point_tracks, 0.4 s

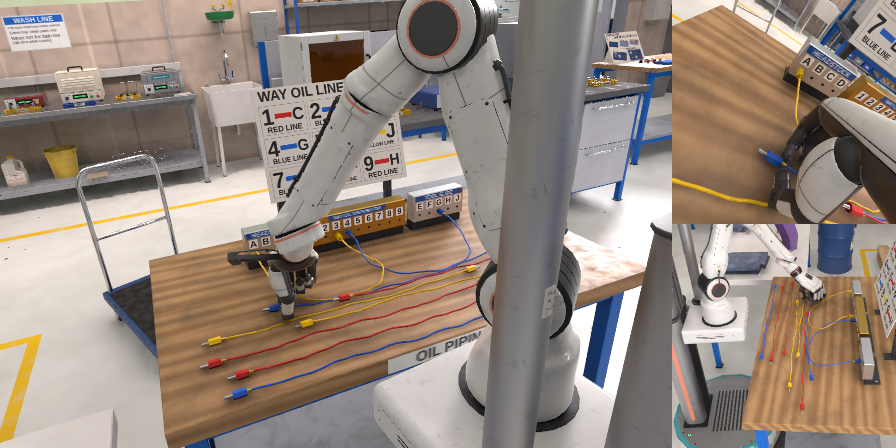R -113 193 1044, 2 92 40, -19 -39 90, 2, tips 24 50 155, 26 84 156, 9 62 105, -14 57 94, -30 56 84. Base. Camera 590, -6 -91 -41
0: (280.7, 262.1, 0.997)
1: (284.6, 312.5, 1.035)
2: (283.7, 307.0, 1.054)
3: (0.024, 0.050, 0.155)
4: (0.026, 0.084, 0.156)
5: (0.009, 0.062, 0.105)
6: (-0.014, 0.057, 0.094)
7: (-0.030, 0.056, 0.084)
base: (0.000, 0.000, 0.000)

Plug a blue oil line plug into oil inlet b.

0: (281.0, 260.9, 0.995)
1: (285.0, 311.2, 1.034)
2: (284.1, 306.2, 1.052)
3: (0.024, 0.055, 0.154)
4: (0.025, 0.080, 0.157)
5: (0.008, 0.061, 0.105)
6: (-0.014, 0.057, 0.093)
7: (-0.031, 0.056, 0.084)
